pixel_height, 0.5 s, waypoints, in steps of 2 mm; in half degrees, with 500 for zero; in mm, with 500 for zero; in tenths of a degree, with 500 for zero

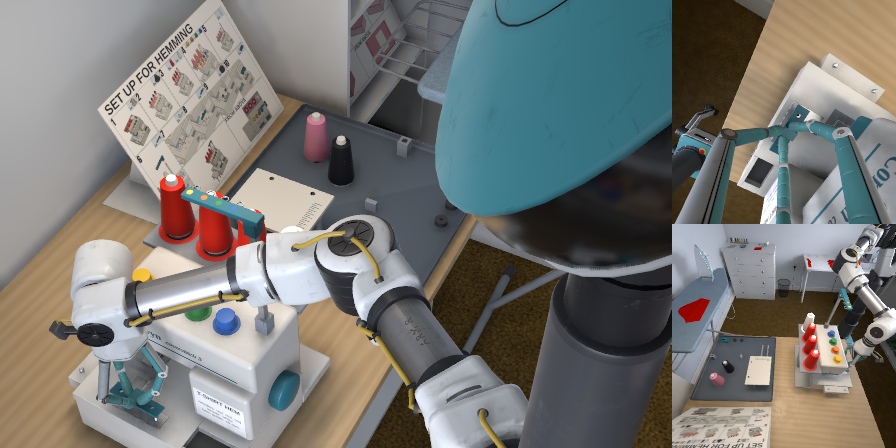R -315 1338 905, 0 100 0, 50 0 86, 10, tips 0 -7 199, 14 7 200, -10 5 199. Base. Camera 2243, 0 72 69, 100 0 0

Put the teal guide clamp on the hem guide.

R135400448501498498490t500505498i489495496m513495495 B500501500
